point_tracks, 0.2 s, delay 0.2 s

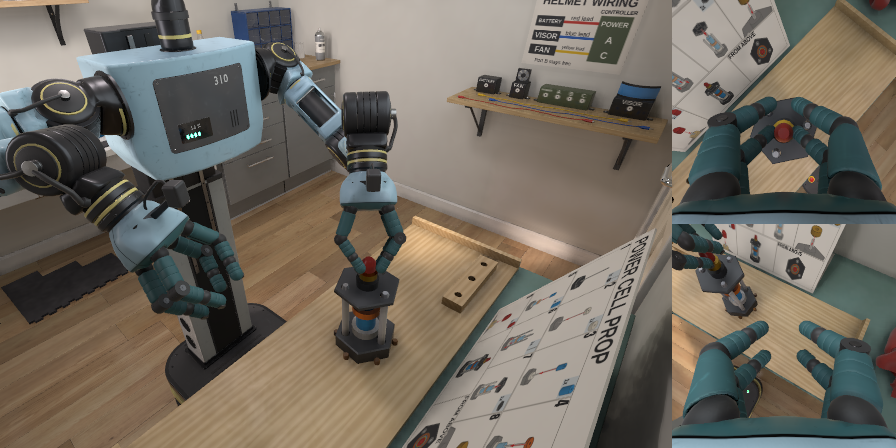R -149 82 464, 66 69 29, -21 55 -81, 31, tips 19 -23 131, 19 23 131, -19 23 131, -19 -23 131. L 50 58 552, 2 100 -2, -100 2 0, 14, tips 19 15 131, 19 -15 131, -19 -16 131, -19 16 131. Base. Camera 553, -1 -83 -56
0: (136.1, 222.8, 0.429)
1: (224.5, 275.9, 0.484)
2: (205.3, 304.1, 0.443)
3: (0.019, -0.023, 0.131)
4: (0.019, 0.023, 0.131)
5: (-0.019, 0.023, 0.131)
6: (-0.019, -0.023, 0.131)
10: (366.5, 181.1, 0.555)
11: (357.1, 262.3, 0.552)
12: (380.0, 261.8, 0.553)
13: (0.019, 0.015, 0.131)
14: (0.019, -0.015, 0.131)
15: (-0.019, -0.016, 0.131)
16: (-0.019, 0.016, 0.131)
base: (0.000, 0.000, 0.000)

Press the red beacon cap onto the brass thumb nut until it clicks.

0: (136.4, 223.2, 0.428)
1: (224.8, 276.3, 0.484)
2: (205.7, 304.5, 0.443)
10: (366.9, 182.2, 0.555)
11: (350.5, 263.5, 0.553)
12: (387.0, 262.7, 0.553)
13: (0.019, 0.026, 0.131)
14: (0.019, -0.026, 0.131)
15: (-0.019, -0.009, 0.126)
16: (-0.019, 0.011, 0.127)
